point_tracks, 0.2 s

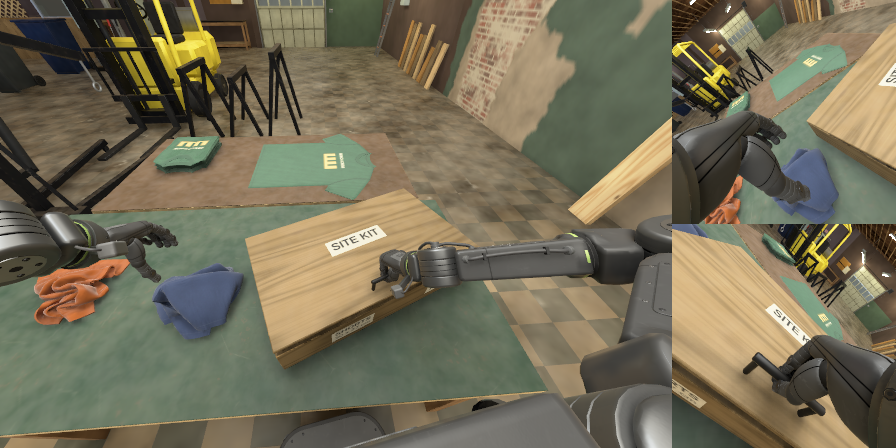R 134 142 595, -1 70 72, -44 -65 62, 0, tips 13 34 103, 18 41 105, 4 39 102, -10 39 102, -23 47 92. L -328 65 425, 12 67 74, 14 72 -68, 67, tips 13 1 105, 18 -79 106, 3 -78 105, -10 -78 102, -24 -79 90. Base. Head -12 45. Camera 693, 0 -71 -71
0: (394.4, 248.5, 0.508)
1: (387.7, 279.4, 0.588)
2: (383.3, 273.3, 0.601)
3: (0.013, 0.034, 0.103)
4: (0.018, 0.041, 0.105)
5: (0.004, 0.039, 0.102)
6: (-0.010, 0.039, 0.102)
7: (-0.023, 0.047, 0.092)
10: (107.2, 213.0, 0.337)
11: (153.0, 277.4, 0.396)
12: (170.3, 239.6, 0.454)
13: (0.013, 0.001, 0.105)
14: (0.018, -0.079, 0.106)
15: (0.003, -0.078, 0.105)
16: (-0.010, -0.078, 0.102)
17: (-0.024, -0.079, 0.090)
base: (0.000, 0.000, 0.000)
head: (-0.208, 0.785)

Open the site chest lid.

0: (393.9, 238.9, 0.495)
1: (388.0, 272.4, 0.574)
2: (383.5, 266.5, 0.586)
3: (0.017, 0.065, 0.086)
4: (0.015, 0.022, 0.094)
5: (0.004, 0.037, 0.101)
6: (-0.009, 0.035, 0.100)
7: (-0.023, 0.045, 0.091)
10: (111.7, 215.8, 0.347)
11: (164.9, 272.9, 0.412)
12: (179.8, 238.8, 0.463)
13: (0.013, -0.001, 0.105)
14: (0.018, -0.078, 0.106)
15: (0.003, -0.076, 0.105)
16: (-0.010, -0.077, 0.102)
17: (-0.024, -0.078, 0.091)
head: (-0.207, 0.785)
